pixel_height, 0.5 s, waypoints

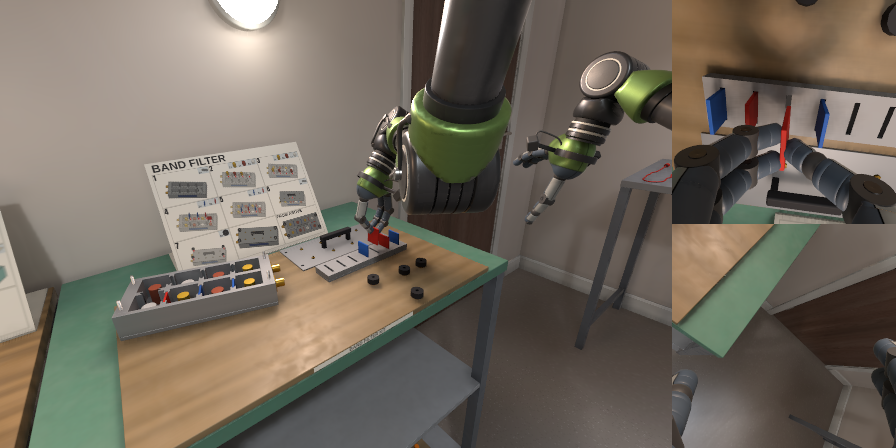R 404 218 674, -20 74 65, 20 -62 76, 126, tips 0 -75 146, 12 74 147, -12 74 147. L 72 310 720, -4 99 16, -82 7 -57, 0, tips 0 8 145, 12 -9 146, -12 -8 146. Base. Camera 404, -2 38 92, 100 6 0

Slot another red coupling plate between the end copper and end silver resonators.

R527187185500500500500i500500500m500500500 L334217136528472505500t500480489i500515493m500516492
